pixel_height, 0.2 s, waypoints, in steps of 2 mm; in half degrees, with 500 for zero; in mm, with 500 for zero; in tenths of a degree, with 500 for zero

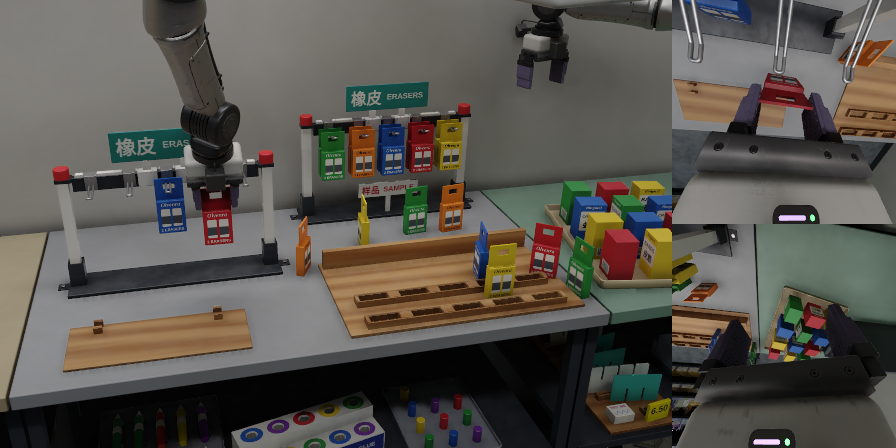R 474 428 1676, -1 100 0, 85 1 53, 94. L -212 520 1201, -6 94 34, 98 0 20, 52. Base. Camera 1583, 0 43 90, 100 0 0

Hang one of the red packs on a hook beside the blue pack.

R540078578500500500500 L209191534499496501495 B500500500
